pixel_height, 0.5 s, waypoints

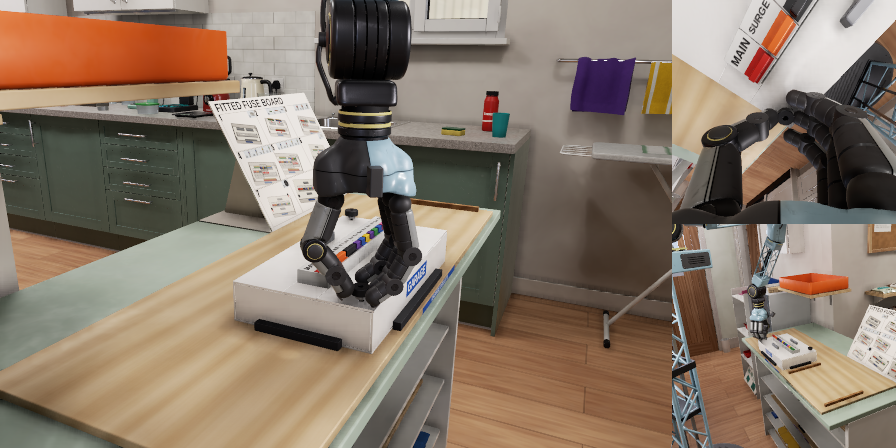R 33 256 615, 0 100 0, 99 0 17, 17, tips 0 -19 174, 30 11 174, 0 22 178, -30 11 174. Camera 352, 1 29 96, 100 -2 0

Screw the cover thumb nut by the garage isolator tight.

R361280096500619501485t500514495i500500501m500487496r500500501
